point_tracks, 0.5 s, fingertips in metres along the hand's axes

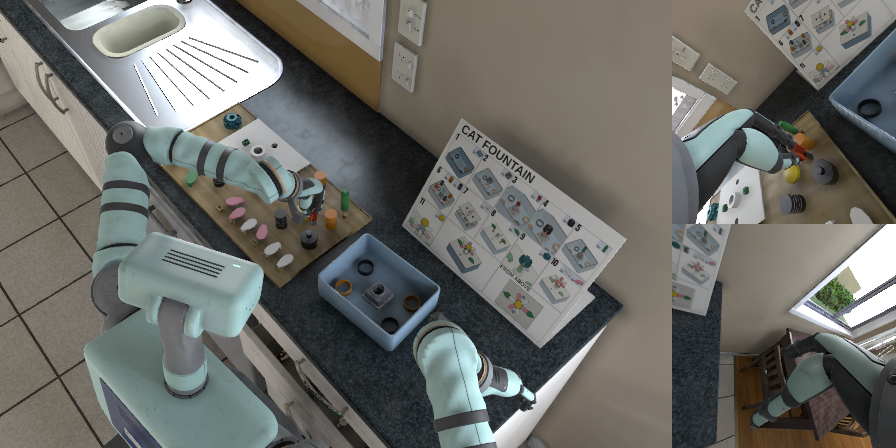R 242 272 1022, 0 59 81, 100 6 -4, 81, tips 13 -10 103, 18 89 104, 3 90 105. L -53 -30 1429, -1 59 81, -69 58 -44, 0, tips 13 -30 105, 21 -45 106, 5 -39 105. Base. Camera 1269, 0 -59 -80
0: (506.8, 365.5, 0.926)
1: (458.0, 395.4, 1.024)
2: (522.9, 399.6, 1.020)
3 thumb: (0.013, -0.010, 0.103)
4 index: (0.018, 0.089, 0.104)
5 middle: (0.003, 0.090, 0.105)
10: (309.6, 173.5, 1.332)
11: (307.6, 212.0, 1.425)
12: (314.1, 206.7, 1.434)
13 thumb: (0.013, -0.030, 0.105)
14 index: (0.021, -0.045, 0.106)
15 middle: (0.005, -0.039, 0.105)
base: (0.000, 0.000, 0.000)

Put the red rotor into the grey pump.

0: (507.1, 365.9, 0.926)
1: (458.2, 395.7, 1.024)
2: (523.1, 399.9, 1.021)
10: (355.6, 207.7, 1.279)
11: (349.8, 244.5, 1.373)
12: (357.6, 240.2, 1.380)
13 thumb: (0.015, -0.040, 0.102)
14 index: (0.019, -0.038, 0.103)
15 middle: (0.005, -0.036, 0.103)
